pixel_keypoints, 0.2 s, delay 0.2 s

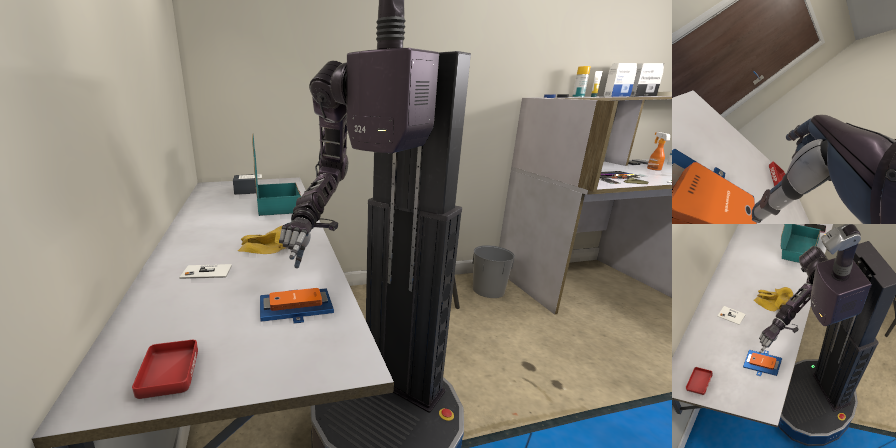R -97 85 875, -21 93 -30, -1 -31 -95, 60, tips 13 -11 103, 13 88 104, 5 37 63, -8 33 55, -18 32 50. Base. Camera 1257, -1 -94 -34

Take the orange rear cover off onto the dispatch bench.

R470483500460558496456547504t500500500i500501500m500500500r500500500l500500500 B513487509
